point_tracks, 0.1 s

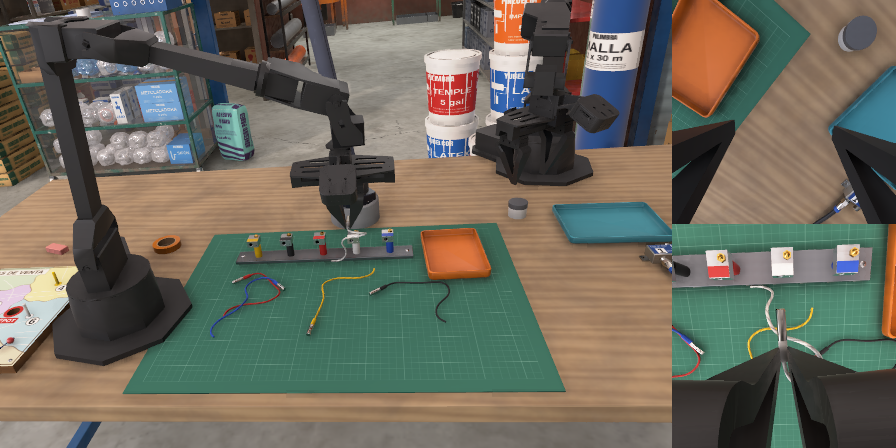R 18 -2 791, 9 82 57, 99 -5 -9, 4. L 317 -83 822, 5 87 49, 86 -29 42, 66. Camera 484, -9 -88 -47
0: (340.4, 153.0, 0.723)
1: (339.0, 222.1, 0.792)
2: (354.5, 221.4, 0.790)
10: (540.6, 98.9, 0.763)
11: (547.8, 165.4, 0.840)
12: (511.0, 178.7, 0.804)

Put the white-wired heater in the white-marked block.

0: (340.4, 152.8, 0.724)
1: (340.4, 221.8, 0.793)
2: (353.1, 221.2, 0.791)
10: (540.5, 98.9, 0.762)
11: (547.7, 165.5, 0.840)
12: (510.9, 178.8, 0.803)
